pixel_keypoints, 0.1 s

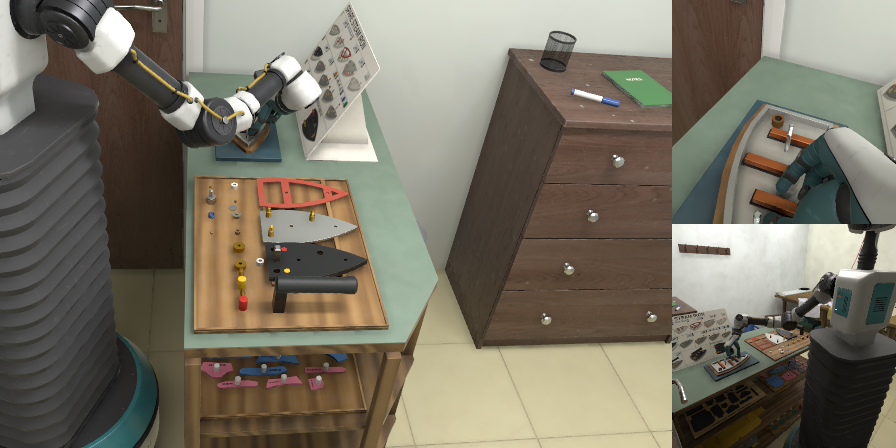R -218 -251 1811, -58 68 45, -15 -63 76, 10, tips 15 29 125, 15 65 126, 7 43 73, -10 41 64, -21 39 59. Base. Camera 979, 13 -78 -61

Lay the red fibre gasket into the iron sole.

R440298499416354500415347497t500500500i500500500m500500501r500500501l500500500 B500500500
